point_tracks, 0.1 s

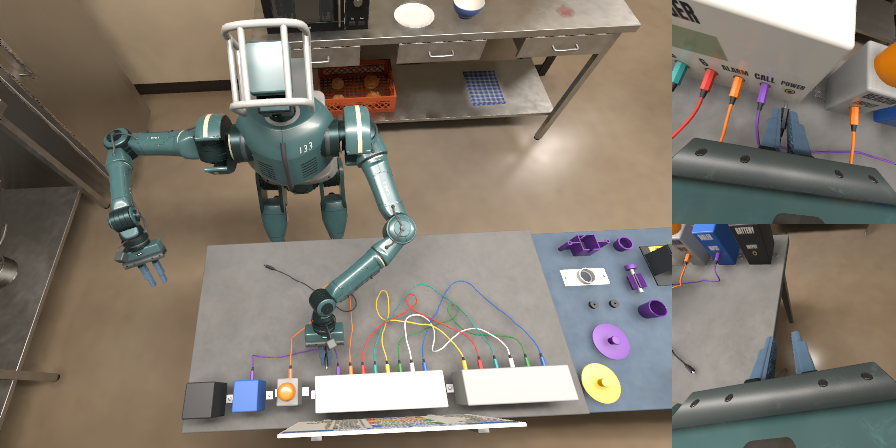R -538 171 1033, 24 88 41, -94 32 -14, 22. L -29 409 1028, 4 92 39, -100 5 -2, 10. Base. Camera 1159, -2 -45 -89
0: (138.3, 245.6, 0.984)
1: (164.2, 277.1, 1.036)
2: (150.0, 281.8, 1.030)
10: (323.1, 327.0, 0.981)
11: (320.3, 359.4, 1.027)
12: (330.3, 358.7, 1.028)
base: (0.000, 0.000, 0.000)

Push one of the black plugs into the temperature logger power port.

0: (138.4, 245.6, 0.984)
1: (164.3, 277.1, 1.036)
2: (150.1, 281.9, 1.030)
10: (323.1, 328.2, 0.981)
11: (321.8, 360.5, 1.027)
12: (328.6, 360.1, 1.028)
